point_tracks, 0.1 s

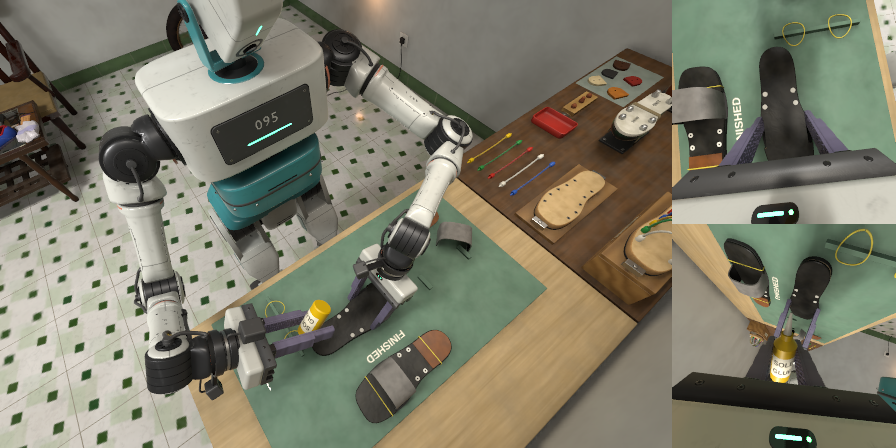R -27 190 608, 84 -7 54, -48 -57 67, 34. L 67 202 756, -25 69 68, -58 -67 46, 76. Base. Camera 781, -5 -53 -85
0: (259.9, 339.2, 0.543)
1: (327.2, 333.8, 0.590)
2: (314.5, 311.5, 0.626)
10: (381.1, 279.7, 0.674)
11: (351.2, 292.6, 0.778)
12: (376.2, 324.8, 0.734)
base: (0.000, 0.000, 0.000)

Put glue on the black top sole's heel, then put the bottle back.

0: (260.1, 339.6, 0.543)
1: (327.0, 333.4, 0.591)
2: (315.1, 312.6, 0.625)
10: (381.4, 280.6, 0.680)
11: (352.6, 294.1, 0.783)
12: (376.0, 324.0, 0.741)
